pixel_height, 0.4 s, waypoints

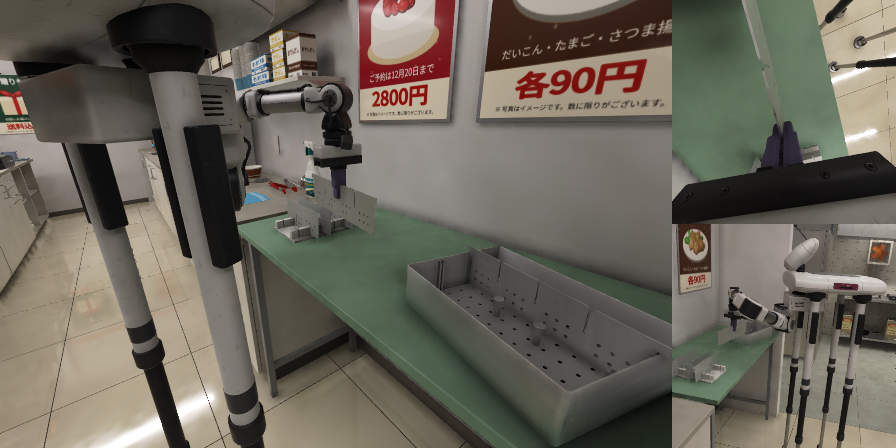R 1 187 763, 0 100 0, -89 0 -46, 2. Base. Camera 376, -1 33 94, 100 4 0

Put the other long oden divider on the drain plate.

R381203191499506499498 B500500500
